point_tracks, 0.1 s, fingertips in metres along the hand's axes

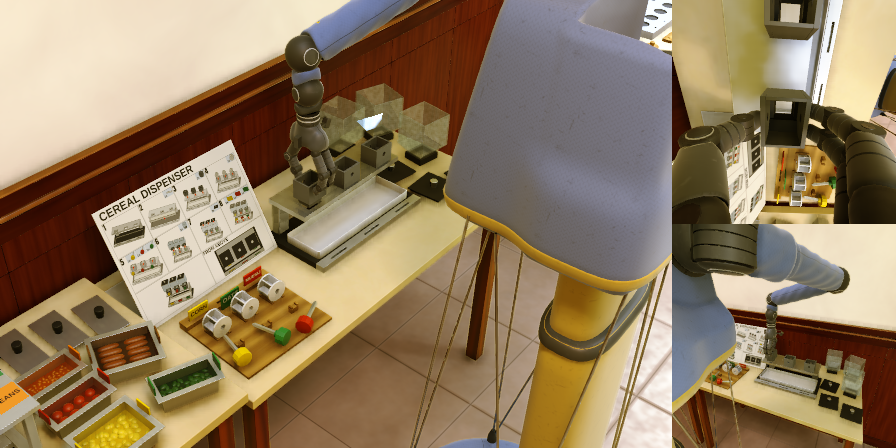R -70 -116 2337, 0 80 60, 76 39 -52, 53, tips 0 -38 176, 15 37 178, -15 37 178. Base. Camera 1522, 1 -80 -60
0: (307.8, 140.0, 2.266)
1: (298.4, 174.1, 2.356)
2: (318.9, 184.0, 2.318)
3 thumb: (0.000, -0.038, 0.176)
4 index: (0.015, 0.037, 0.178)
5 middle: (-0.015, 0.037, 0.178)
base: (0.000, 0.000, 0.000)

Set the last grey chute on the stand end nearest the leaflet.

0: (308.0, 141.9, 2.269)
1: (300.6, 176.8, 2.355)
2: (316.8, 184.8, 2.325)
3 thumb: (0.000, -0.019, 0.171)
4 index: (0.015, 0.021, 0.175)
5 middle: (-0.015, 0.021, 0.175)
